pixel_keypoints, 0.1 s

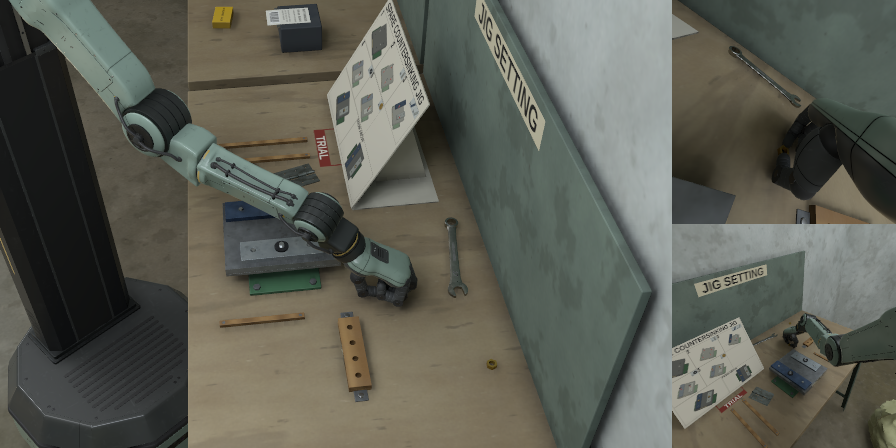R 93 142 1609, 0 72 69, 100 2 -2, 3, tips 22 39 128, 24 71 130, 8 52 82, -13 49 74. Base. Camera 1223, 0 -72 -70

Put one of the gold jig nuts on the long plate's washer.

R549540497542603497551604497t500504499i501496499m500500496r500501497 B500500500
